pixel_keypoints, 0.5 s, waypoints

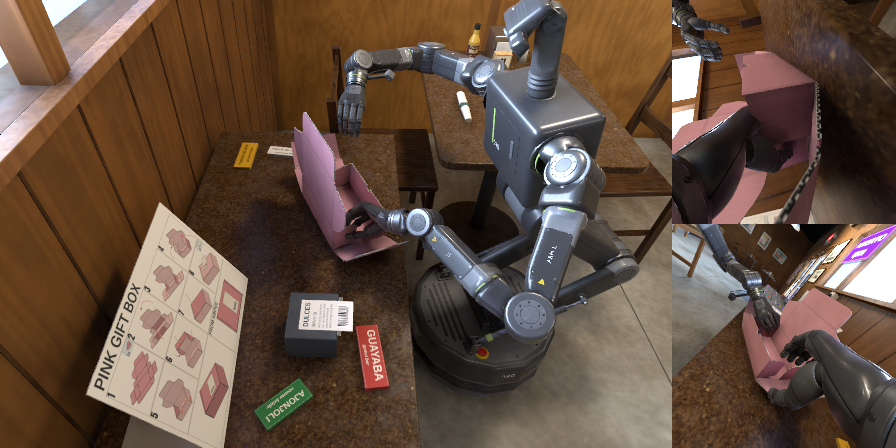R 60 -278 1374, -6 95 31, -11 30 -95, 53, tips 15 14 125, 21 82 126, 4 82 125, -12 83 121, -28 83 109. L 33 25 1201, -84 48 27, 20 71 -68, 0, tips 16 -41 123, 20 -53 125, 1 -50 125, -13 -49 121, -28 -50 110. Base. Camera 899, 0 -72 -70

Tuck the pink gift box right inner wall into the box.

R490304562489364534486358541t500508500i500493500m500495500r500493500l500494500 L550484505512520503511512503t504466481i499523487m503510494r502507496l500500500
